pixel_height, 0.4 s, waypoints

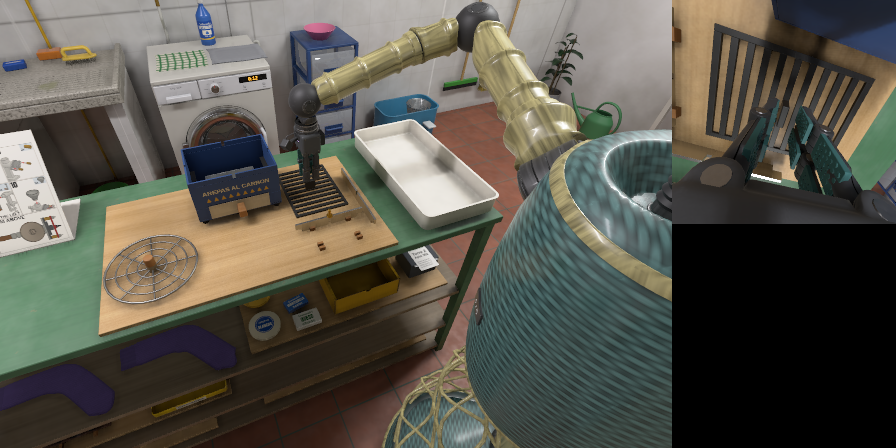R -79 667 925, 0 100 0, -39 0 92, 24. Base. Camera 748, 0 69 72, 100 -1 0

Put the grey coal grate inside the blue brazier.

R309181045 B500500500
